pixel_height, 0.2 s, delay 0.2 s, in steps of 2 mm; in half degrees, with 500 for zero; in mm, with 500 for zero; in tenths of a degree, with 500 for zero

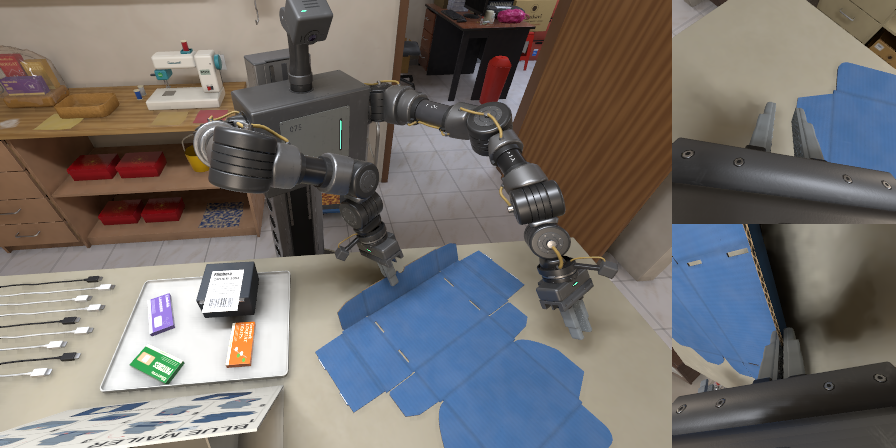R 132 648 500, 38 89 -26, -50 44 75, 3. L 509 634 356, 38 72 -58, -83 0 -55, 21. Base. Camera 1544, -1 68 73, 100 1 0

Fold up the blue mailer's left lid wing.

R391278448500500500529 L582331454498499498489 B500500500
